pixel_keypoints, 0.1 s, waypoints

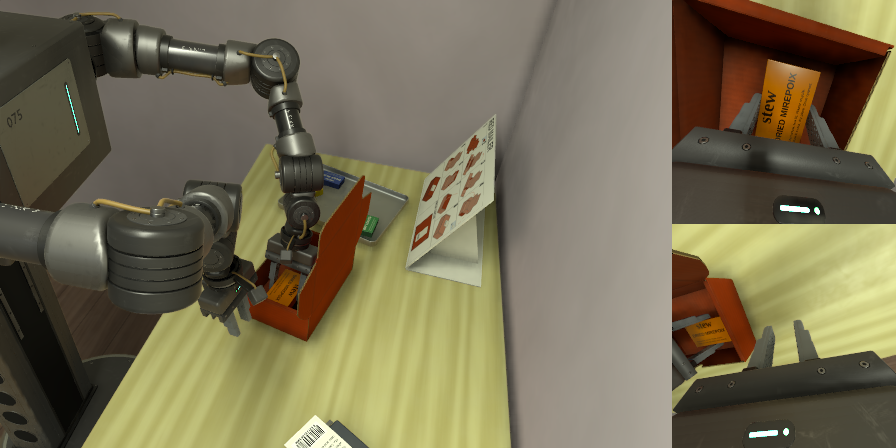R -183 187 979, 8 75 66, -43 62 -66, 28. L -113 149 1176, -19 88 44, -91 -33 26, 59. Base. Camera 917, 8 -76 -64

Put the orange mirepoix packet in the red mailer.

R389581500410631500396659500 L458537512436595511464612513 B501500500
